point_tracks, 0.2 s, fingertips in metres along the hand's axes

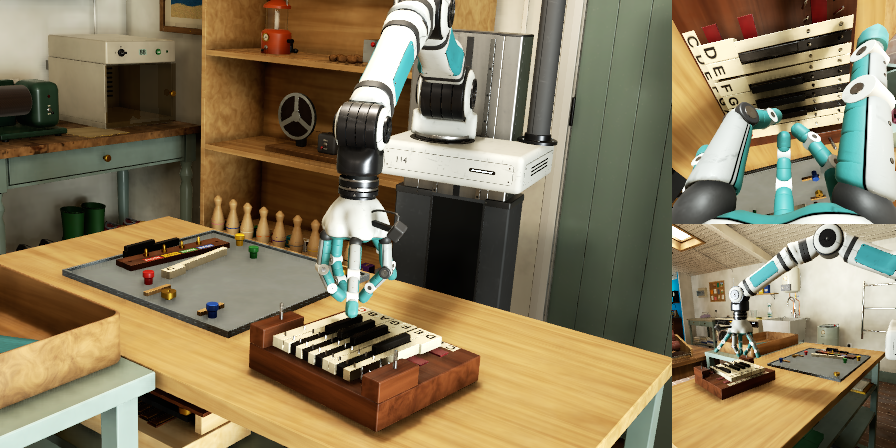R 24 103 1260, -6 97 23, -94 -13 31, 19, tips 0 -18 146, 106 -34 136, 10 14 147, -10 14 146, -102 -33 137. Base. Camera 1358, 5 -96 -26
0: (355.8, 214.1, 1.233)
1: (363.1, 292.7, 1.254)
2: (338.9, 288.7, 1.266)
3 thumb: (0.000, -0.018, 0.146)
4 index: (0.106, -0.034, 0.136)
5 middle: (0.010, 0.014, 0.147)
6 ring: (-0.010, 0.014, 0.146)
7 little: (-0.102, -0.033, 0.137)
base: (0.000, 0.000, 0.000)

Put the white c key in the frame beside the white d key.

0: (334.8, 203.9, 1.270)
1: (344.8, 279.2, 1.297)
2: (319.9, 277.9, 1.299)
4 index: (0.111, -0.036, 0.131)
5 middle: (0.011, 0.014, 0.147)
6 ring: (-0.011, 0.014, 0.146)
7 little: (-0.110, -0.036, 0.131)
